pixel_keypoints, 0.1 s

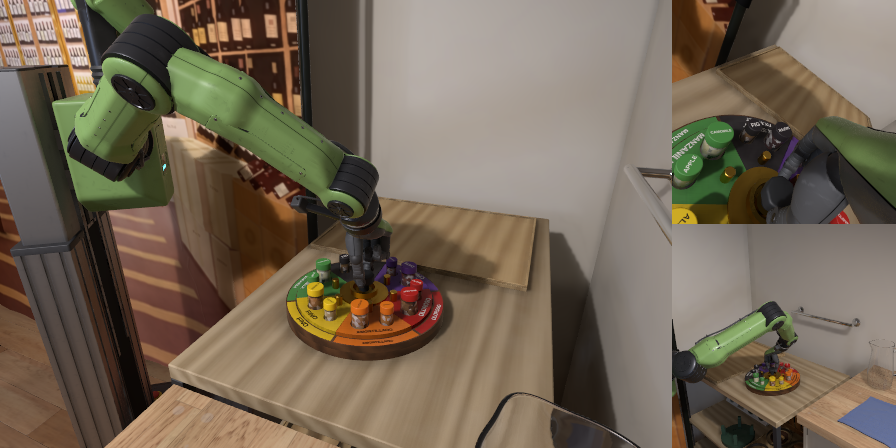R 50 88 750, 2 92 39, 39 -36 85, 17, tips 13 25 124, 17 69 126, 6 45 70, -10 42 62. Base. Camera 444, -2 -92 -38

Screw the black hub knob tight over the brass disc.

R527479500525577508529568492t504498500i497501500m500500499r500500500 B500500500
